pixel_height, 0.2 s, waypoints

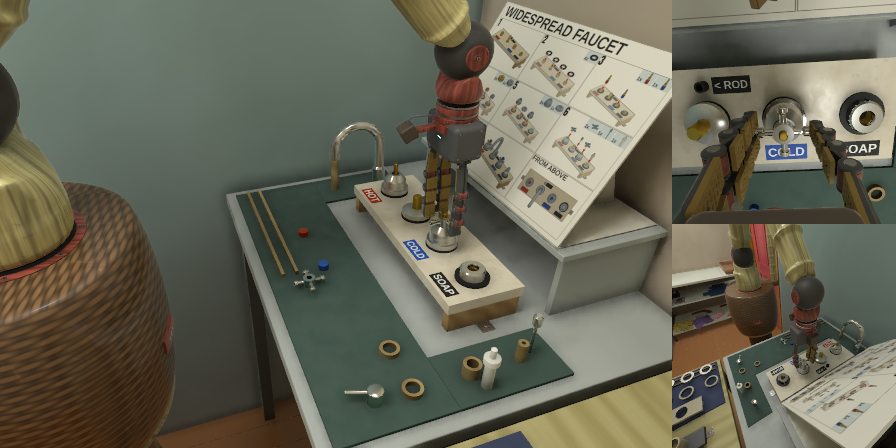R 183 484 763, 2 100 2, 32 1 -95, 54. Camera 599, 0 55 84, 100 1 0

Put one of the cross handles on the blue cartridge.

R444216109500500501518
